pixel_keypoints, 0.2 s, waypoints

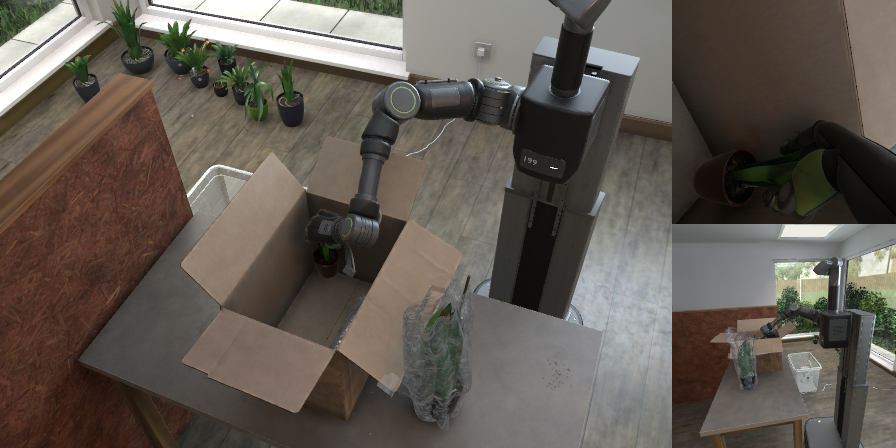R -29 42 1639, 13 24 96, -94 -29 20, 42, tips 17 23 113, 25 86 113, 7 77 114, -11 77 111, -28 78 98. Camera 1416, -7 -68 -73

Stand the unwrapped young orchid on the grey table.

R482495479498517482480509480t500505499i500501500m500496499r500500500l500500500
